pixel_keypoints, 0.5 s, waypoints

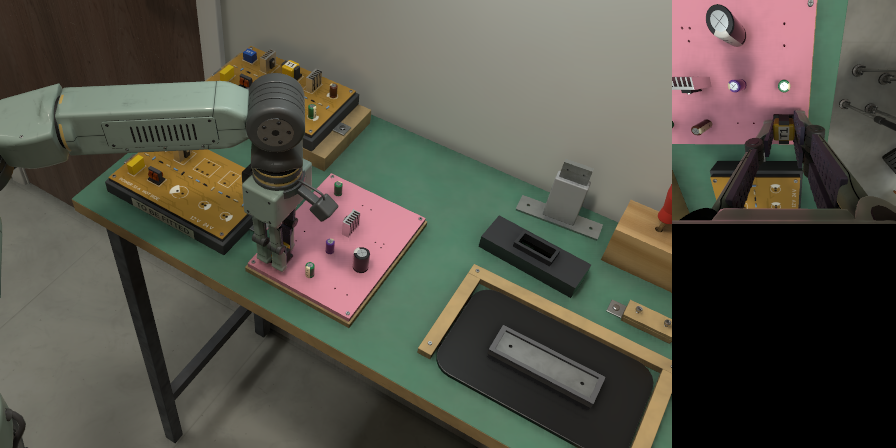R -79 33 1067, -4 66 75, -54 62 -57, 24. Camera 1728, 4 -66 -75

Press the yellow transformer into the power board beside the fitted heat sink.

R419366484430451483416473488
